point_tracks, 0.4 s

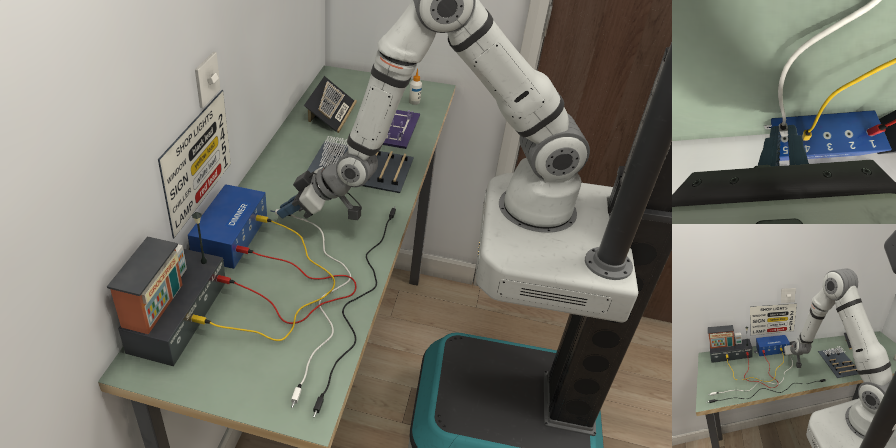R -114 -31 1486, -70 39 59, -29 61 -74, 10. Camera 971, 1 -77 -64
0: (321.1, 186.3, 1.414)
1: (286.3, 205.0, 1.497)
2: (281.7, 213.0, 1.475)

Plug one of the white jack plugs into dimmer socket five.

0: (314.5, 183.3, 1.417)
1: (279.6, 204.0, 1.496)
2: (276.5, 209.2, 1.481)
